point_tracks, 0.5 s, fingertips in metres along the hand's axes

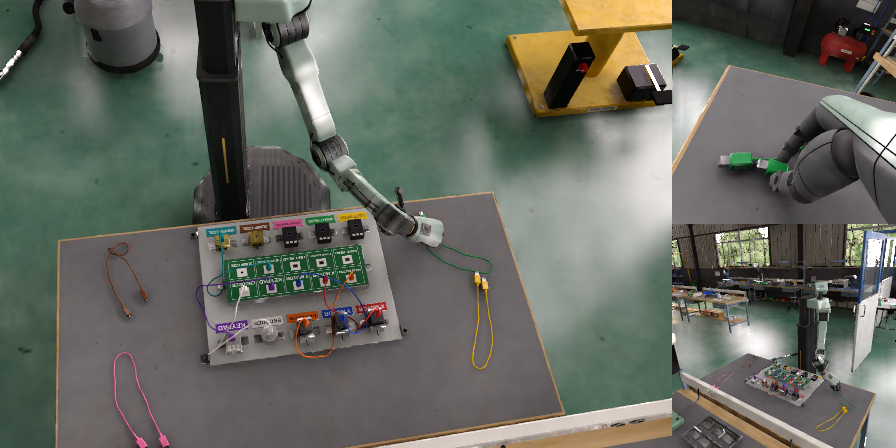R 280 27 2224, -2 17 98, 99 17 -1, 2, tips 18 43 149, 21 77 150, 8 53 84, -14 49 75. Base. Camera 2754, 8 -48 -87
0: (429.1, 225.2, 2.106)
1: (419.9, 231.0, 2.224)
2: (426.8, 232.2, 2.224)
3 thumb: (0.018, 0.043, 0.149)
4 index: (0.021, 0.077, 0.150)
5 middle: (0.008, 0.053, 0.084)
6 ring: (-0.014, 0.049, 0.075)
base: (0.000, 0.000, 0.000)

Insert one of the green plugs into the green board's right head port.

0: (419.8, 234.1, 2.109)
1: (419.6, 231.2, 2.229)
2: (425.3, 233.9, 2.225)
3 thumb: (0.020, 0.046, 0.149)
4 index: (0.021, 0.073, 0.149)
6 ring: (-0.014, 0.049, 0.074)
